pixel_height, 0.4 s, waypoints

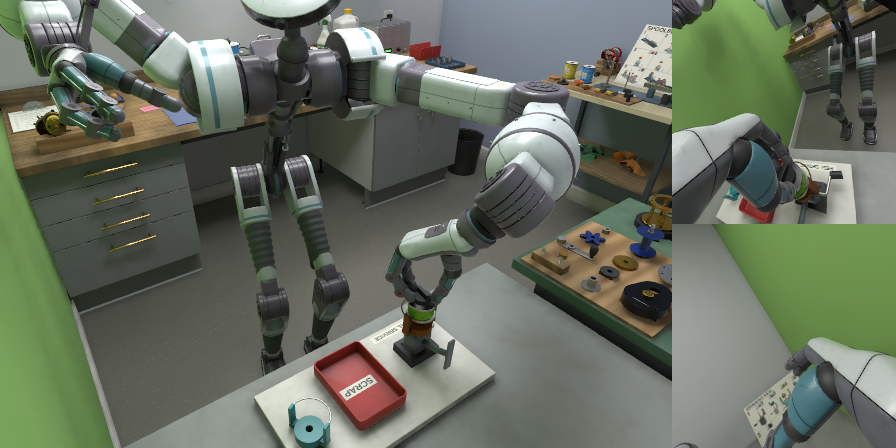R -263 218 623, 89 38 -26, -20 -19 -96, 119, tips 21 -14 152, 30 130 154, 6 130 155. L 154 562 646, 2 100 1, 94 -1 -34, 24, tips 21 -35 153, 34 -79 155, 9 -79 154. Base. Camera 735, 0 54 84, 100 0 0

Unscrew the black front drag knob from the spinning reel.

R142109518500500500500t500500500 L423289173499409502485t502486496i499508498m500508497 B500500500
